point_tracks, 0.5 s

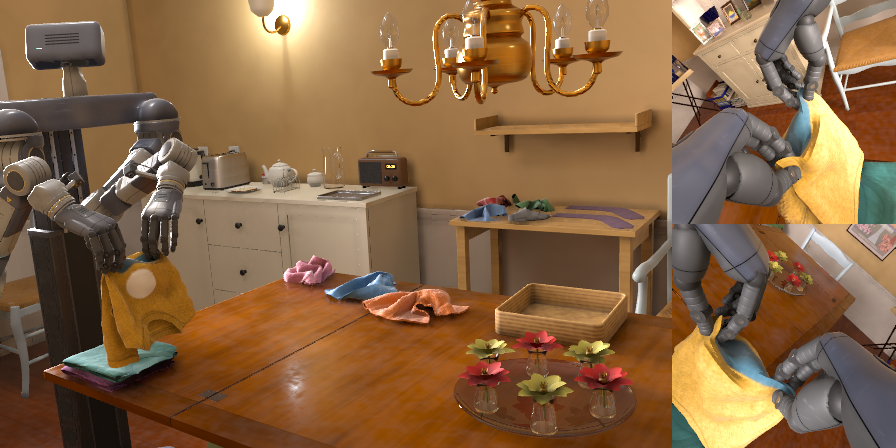R -460 82 1387, 20 94 27, 94 -11 -32, 1, tips 16 46 121, 24 62 126, 4 61 126, -13 53 122, -28 55 109. L -394 60 1475, -5 99 10, 5 -10 99, 0, tips 21 -43 123, 23 -60 126, 6 -53 126, -12 -48 119, -27 -51 110. Base. Camera 1362, -7 -98 -19
0: (91.4, 207.4, 1.355)
1: (104.7, 263.8, 1.391)
2: (113.3, 262.8, 1.384)
3: (0.016, 0.046, 0.121)
4: (0.024, 0.062, 0.126)
5: (0.004, 0.061, 0.126)
6: (-0.013, 0.053, 0.122)
7: (-0.028, 0.055, 0.109)
10: (154.3, 195.4, 1.463)
11: (154.3, 250.1, 1.484)
12: (151.4, 251.4, 1.465)
13: (0.021, -0.043, 0.123)
14: (0.023, -0.060, 0.126)
15: (0.006, -0.053, 0.126)
16: (-0.012, -0.048, 0.119)
17: (-0.027, -0.051, 0.110)
base: (0.000, 0.000, 0.000)

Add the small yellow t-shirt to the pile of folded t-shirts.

0: (97.1, 208.0, 1.372)
1: (110.5, 263.5, 1.408)
2: (118.5, 262.7, 1.401)
3: (0.022, 0.079, 0.099)
4: (0.019, 0.034, 0.113)
5: (0.004, 0.046, 0.119)
10: (160.3, 199.8, 1.477)
11: (160.0, 253.9, 1.499)
12: (157.0, 255.2, 1.479)
13: (0.021, -0.081, 0.098)
14: (0.019, -0.032, 0.113)
15: (0.005, -0.040, 0.118)
17: (-0.028, -0.051, 0.110)
